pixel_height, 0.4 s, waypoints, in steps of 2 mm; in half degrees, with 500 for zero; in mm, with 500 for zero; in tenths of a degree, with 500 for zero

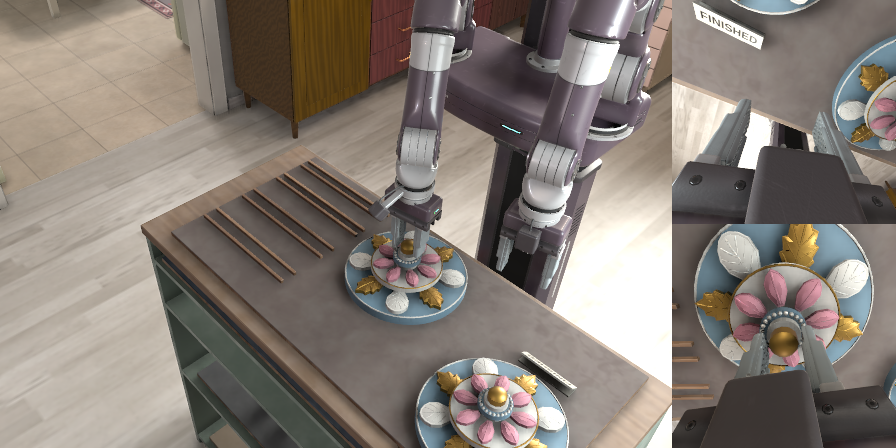R 137 859 925, 0 100 1, 79 1 -62, 37. L 317 800 797, 0 100 0, -84 0 55, 67. Base. Camera 1834, 0 66 75, 100 0 0

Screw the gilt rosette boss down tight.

R408242488500501500489 L523269517 B500500500
